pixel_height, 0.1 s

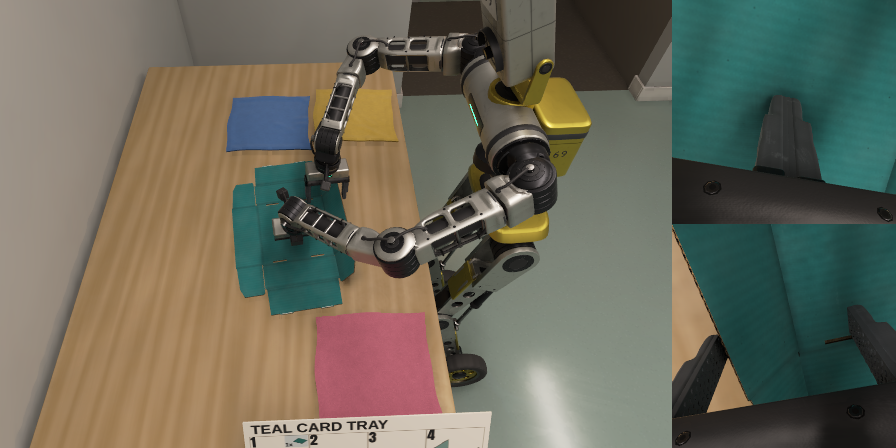R -28 1071 933, -4 100 -1, -98 -4 -18, 90. L -114 1111 816, -7 94 33, 98 1 18, 0. Base. Camera 1128, 0 79 61, 100 0 0

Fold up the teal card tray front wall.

R321195062500500500499 L294239006500500500500 B500500500
